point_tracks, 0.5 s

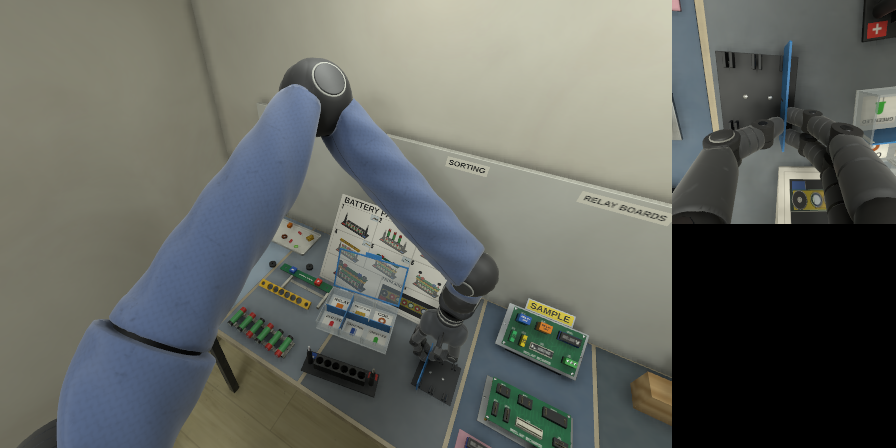R 253 349 836, -6 75 66, -85 -38 36, 0, tips 0 -10 176, 15 9 177, -15 9 178. Base. Camera 845, 1 -76 -65
0: (441.2, 328.8, 0.757)
1: (432.2, 353.9, 0.833)
2: (425.1, 350.0, 0.840)
3: (0.000, -0.010, 0.176)
4: (0.015, 0.009, 0.177)
5: (-0.015, 0.009, 0.178)
base: (0.000, 0.000, 0.000)

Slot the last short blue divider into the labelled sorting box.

0: (445.0, 320.5, 0.733)
1: (435.4, 347.1, 0.809)
2: (427.8, 343.1, 0.816)
3: (0.000, 0.007, 0.167)
4: (0.015, -0.003, 0.172)
5: (-0.015, -0.004, 0.172)
